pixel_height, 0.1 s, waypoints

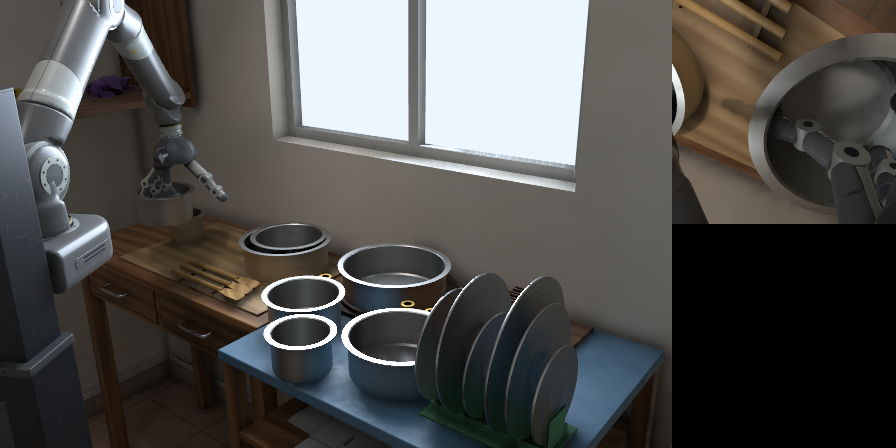R -427 540 1736, 7 100 -3, -96 8 27, 90, tips 0 -117 161, 30 103 169, 0 -4 168, -30 101 170. Base. Camera 721, -1 34 94, 100 4 0

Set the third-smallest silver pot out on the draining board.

R177229095501496501485t500500500i500512493m500484489r500512493 B500500500
